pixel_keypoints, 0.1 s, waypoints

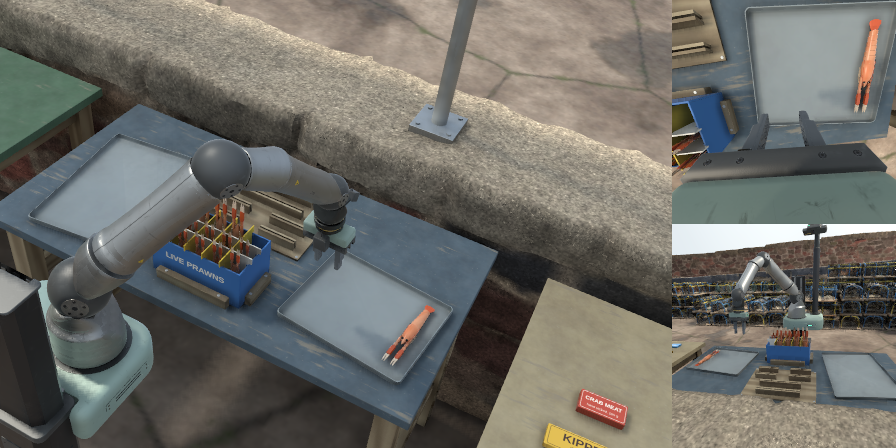R -18 82 1727, -3 67 74, 86 40 -32, 43. Base. Camera 1401, 11 -74 -67

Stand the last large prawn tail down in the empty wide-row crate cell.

R514565486507585498532605496 B500500500
